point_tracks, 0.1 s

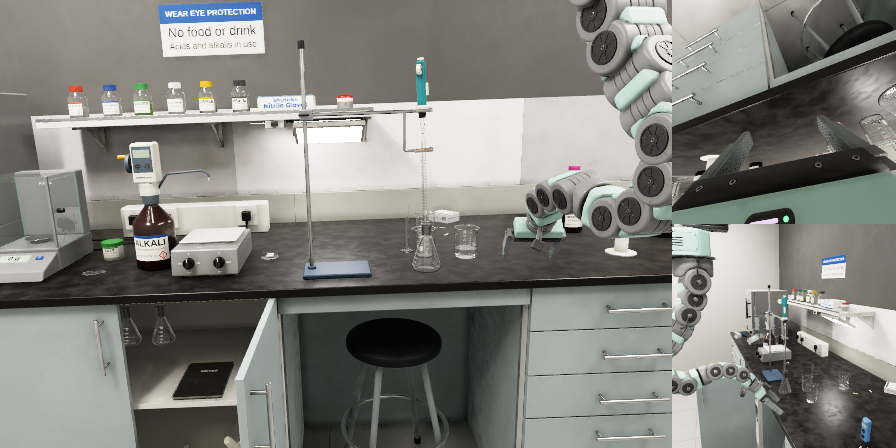R 524 79 1355, 14 54 83, -99 0 17, 110. Base. Camera 1319, -4 -98 -22
0: (536.3, 228.5, 1.255)
1: (552.9, 252.2, 1.344)
2: (502.7, 251.6, 1.366)
base: (0.000, 0.000, 0.000)

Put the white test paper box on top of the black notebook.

0: (536.0, 228.5, 1.255)
1: (552.6, 252.2, 1.344)
2: (502.5, 251.6, 1.366)
base: (0.002, -0.025, -0.001)
